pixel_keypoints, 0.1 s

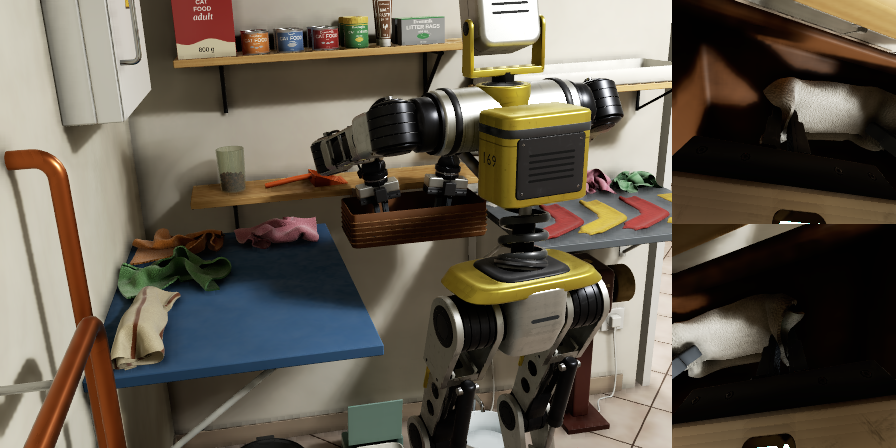R 291 -15 1889, -9 95 30, 98 4 17, 12. L 132 0 1869, 19 92 33, 97 -23 9, 9. Base. Camera 588, -5 -95 -31

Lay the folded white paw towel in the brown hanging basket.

R609427500595489500611490501 L539437500550497500542499500
